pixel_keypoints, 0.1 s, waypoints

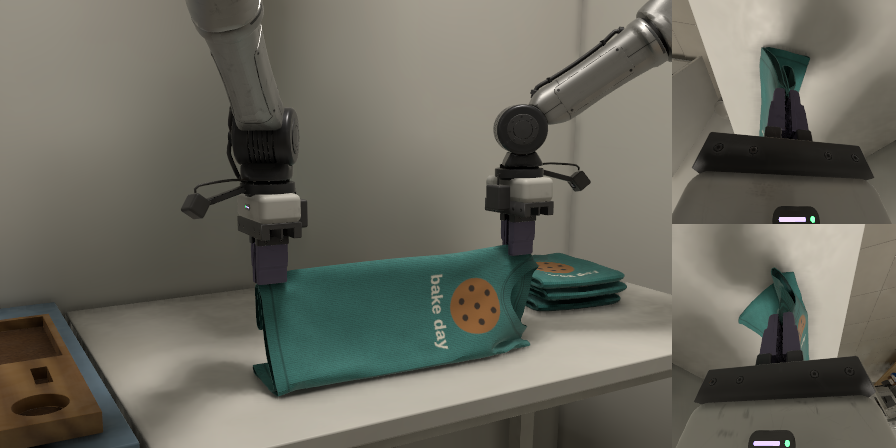R 271 33 1147, 1 99 14, 42 12 -90, 4. L -84 63 981, 1 99 14, -42 -12 90, 4. Base. Camera 385, 0 -98 -18

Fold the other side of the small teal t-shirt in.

R669425523664542520676545516 L424449528424583523432587520 B500500500
